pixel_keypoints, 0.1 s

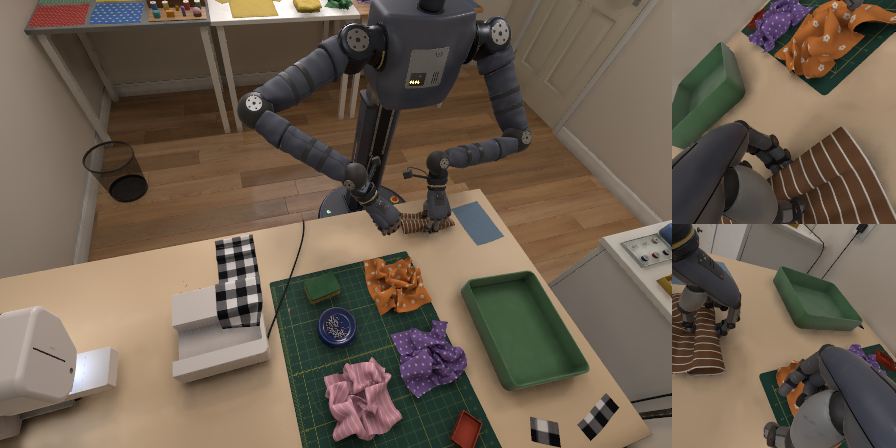R 152 8 1027, 3 53 85, 87 41 -29, 18, tips 15 23 124, 15 70 125, 7 43 74, -10 40 66, -22 40 60. L 314 3 1151, -7 59 81, -15 -81 57, 26, tips 15 -24 125, 24 -65 126, 6 -65 126, -10 -40 66, -21 -39 60. Base. Camera 1677, 8 -58 -81

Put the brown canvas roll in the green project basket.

R552469500543499499552505501t500499500i500500500m500500500r500500500l500500500 L599467500587495496589505504t500495499i500507499m500505500r500500500l501500500 B500500500
